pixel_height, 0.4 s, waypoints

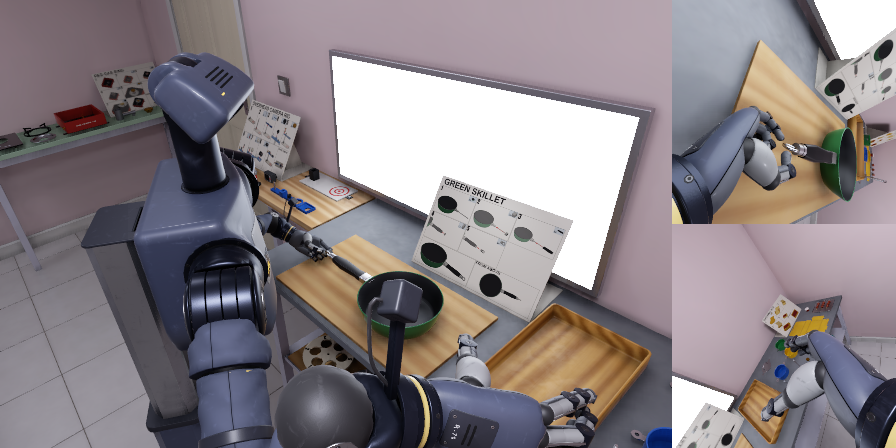R 156 379 316, 50 38 78, 80 12 -58, 96, tips 15 -12 123, 21 106 124, 4 106 125, -13 107 122, -28 104 102. L -94 887 1253, 58 10 -81, -61 -61 -51, 9, tips 18 -30 107, 18 -64 108, 6 -43 74, -10 -40 66, -22 -39 59. Camera 949, -4 53 85, 100 7 0

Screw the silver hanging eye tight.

R521371570500500500500 L326251066422457558501t500500500i500500500m500499500r500500500l501500500
